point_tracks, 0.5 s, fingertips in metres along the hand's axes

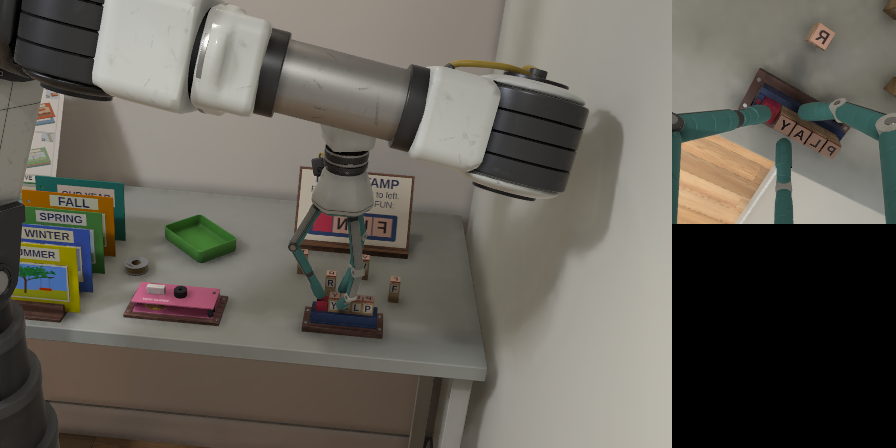R -2 103 1134, -7 88 47, 100 10 -3, 29, tips 0 -20 198, 19 11 199, -19 10 199. Base. Camera 1358, 7 -88 -47
0: (339.9, 220.8, 1.077)
1: (317.1, 291.3, 1.134)
2: (350.2, 294.6, 1.133)
3 thumb: (0.000, -0.020, 0.198)
4 index: (0.019, 0.011, 0.199)
5 middle: (-0.019, 0.010, 0.199)
base: (0.000, 0.000, 0.000)

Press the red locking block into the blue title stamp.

0: (341.6, 220.0, 1.077)
1: (318.6, 290.8, 1.133)
2: (353.7, 294.0, 1.131)
3 thumb: (0.000, -0.024, 0.201)
4 index: (0.019, 0.010, 0.199)
5 middle: (-0.019, 0.011, 0.199)
